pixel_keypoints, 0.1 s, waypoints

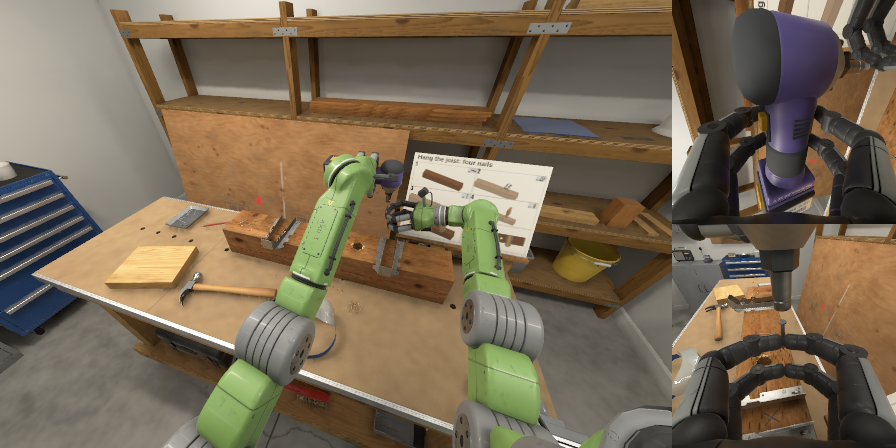R 166 -27 746, -83 -3 55, 47 -57 68, 0, tips 18 -8 131, 18 7 131, -18 6 131, -18 -6 131. L 97 -152 679, 29 -26 92, -7 95 29, 45, tips 19 38 146, 18 -23 145, -18 -24 146, -18 32 146. Base. Camera 702, 0 -78 -62

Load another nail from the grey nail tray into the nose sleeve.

R589485493548489488551481497t500502499i500498499m500498499r500502499 L524424491530433490533409496t500470492i498534484m497535483r497455480 B500500500
